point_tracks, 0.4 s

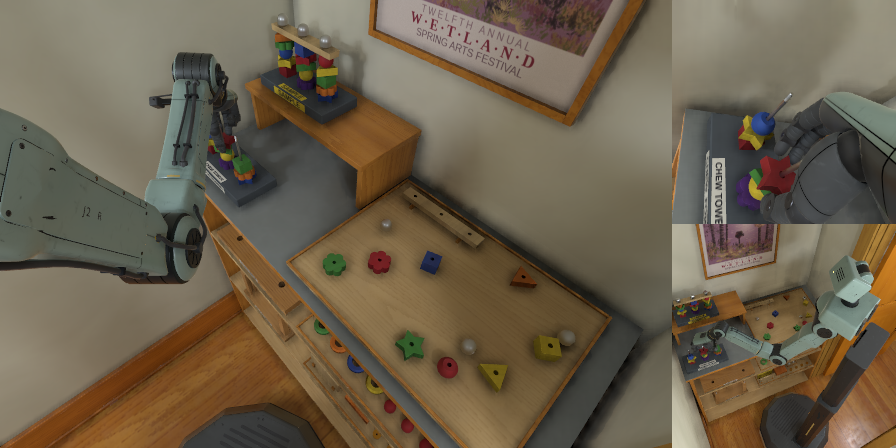R -285 -217 920, 1 65 76, -12 -76 64, 48, tips 20 23 148, 31 89 150, 8 89 149, -13 48 78. Base. Camera 678, 0 -64 -76
0: (209.1, 93.2, 0.828)
1: (220.8, 145.2, 0.898)
2: (222.9, 129.0, 0.942)
3: (0.020, 0.023, 0.148)
4: (0.031, 0.089, 0.150)
5: (0.008, 0.089, 0.149)
6: (-0.013, 0.048, 0.078)
base: (0.000, 0.000, 0.000)

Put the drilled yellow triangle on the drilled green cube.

0: (207.2, 86.0, 0.815)
1: (219.3, 139.3, 0.885)
2: (221.5, 123.2, 0.928)
3: (0.019, 0.022, 0.148)
4: (0.031, 0.090, 0.150)
6: (-0.013, 0.049, 0.080)
